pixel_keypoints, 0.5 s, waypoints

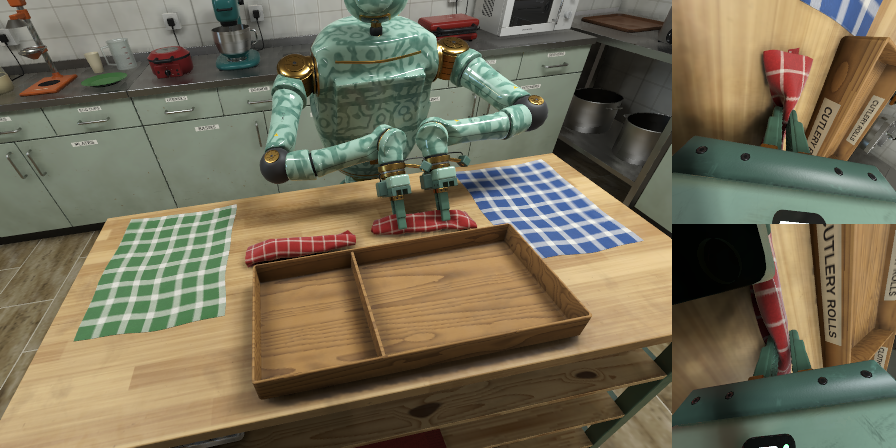R 164 0 901, 16 98 6, 11 5 -99, 17. L 279 -21 913, 16 98 6, 10 5 -99, 7. Base. Camera 606, -6 -77 -63

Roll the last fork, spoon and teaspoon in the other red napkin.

R556433501562502494565502502 L601421499608491502605490494 B500499500
